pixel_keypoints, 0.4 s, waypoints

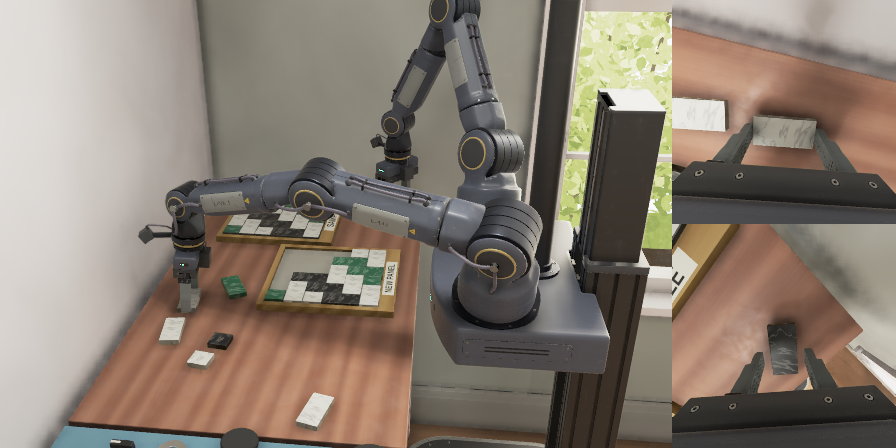R 158 -56 1961, 2 89 45, 76 -30 58, 52. L -314 152 1607, -7 89 44, 0 -45 90, 79. Base. Camera 864, -2 -90 -44

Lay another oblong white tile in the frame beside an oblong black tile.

R560403500 L357509493362568490354600495 B500500500
